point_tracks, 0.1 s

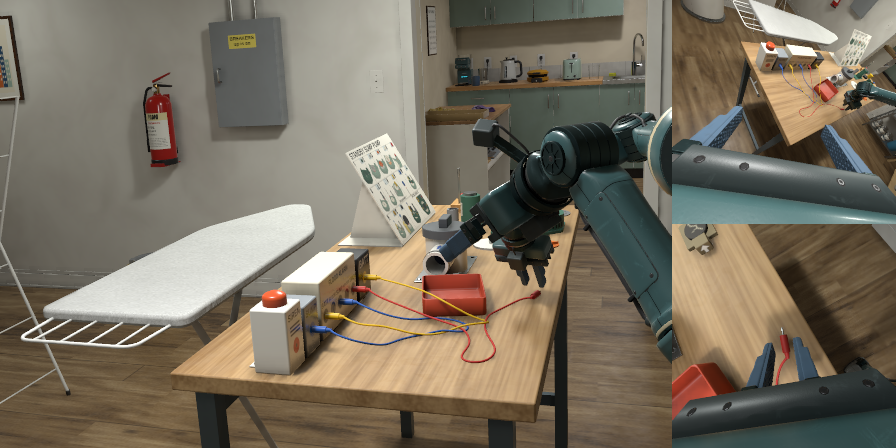R 420 118 1691, 37 71 60, 80 8 -59, 26. L 185 8 992, -30 38 88, 78 -42 45, 110. Base. Camera 1415, -7 -97 -22
0: (519.2, 239.5, 1.619)
1: (522.1, 277.4, 1.705)
2: (542.8, 280.0, 1.678)
10: (533.3, 189.2, 0.887)
11: (518.9, 207.5, 1.021)
12: (445.8, 252.1, 0.963)
base: (0.000, 0.000, 0.000)

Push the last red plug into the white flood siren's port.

0: (520.5, 247.9, 1.629)
1: (525.2, 285.8, 1.712)
2: (542.3, 287.9, 1.689)
